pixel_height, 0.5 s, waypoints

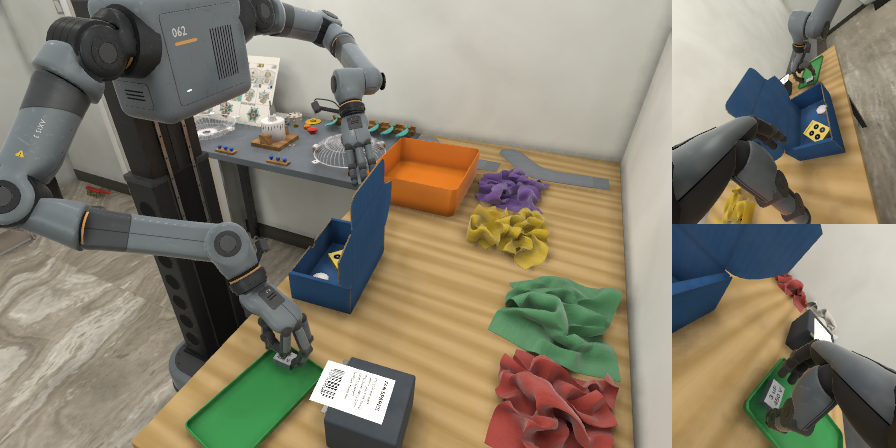R -120 600 495, -9 99 -15, 87 1 -48, 47, tips 17 15 124, 26 78 125, 6 79 124, -13 40 67. L 32 465 935, 13 99 -6, -8 7 99, 93, tips 16 8 123, 29 -101 125, 6 -102 125, -17 -101 122. Base. Camera 639, -2 55 83, 100 4 0

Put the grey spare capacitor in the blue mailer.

R286356020500500500499t500500500i500500500m500500500r500500500 L356170174500500500499t500500500i500500500m500500500r500500500 B500500500
